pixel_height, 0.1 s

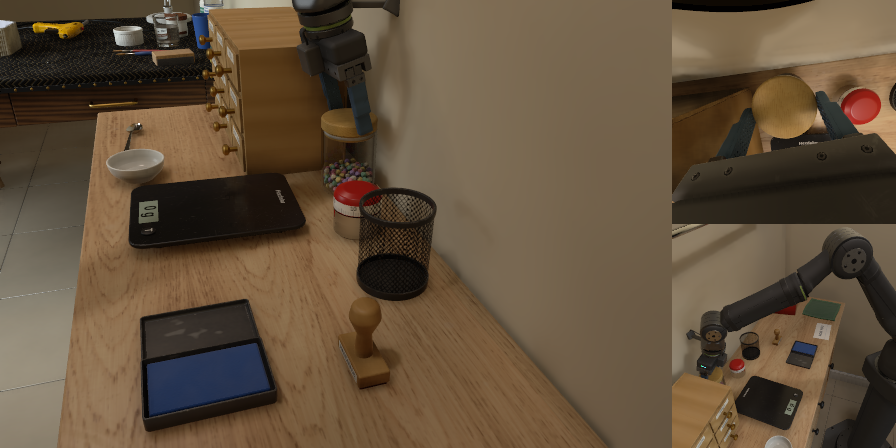R 23 260 769, 24 97 11, 42 0 -91, 79. Camera 376, 1 49 87, 100 -2 0

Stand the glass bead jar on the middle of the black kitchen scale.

R348109123500500500497
